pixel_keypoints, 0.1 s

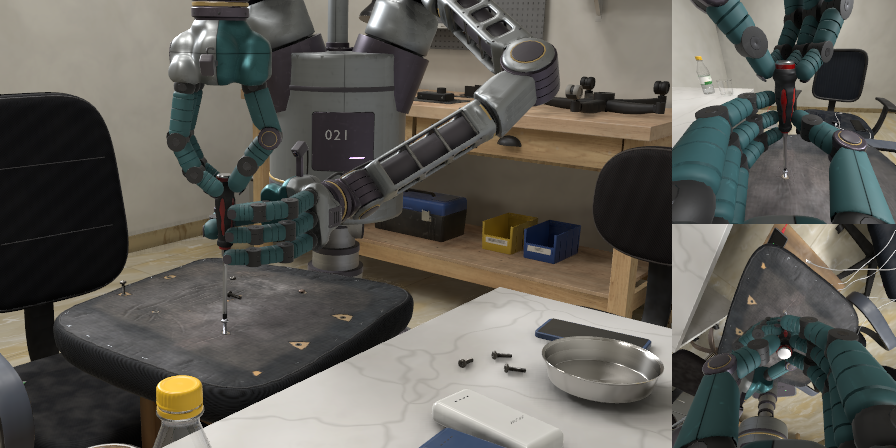R -171 -73 1235, -1 97 25, -100 -2 3, 16, tips 0 -22 230, 37 7 232, 0 22 234, -37 19 233. L -167 12 1280, -60 20 -77, -80 -16 58, 18, tips 0 27 232, 37 -25 234, 0 -20 235, -37 -14 234. Camera 461, 1 -97 -25

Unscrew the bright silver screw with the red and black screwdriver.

R390312503398428506385430499t500508497i500500500m500493498r500495498 L444488500389508497400512504t500494498i500502500m500502499r500503499
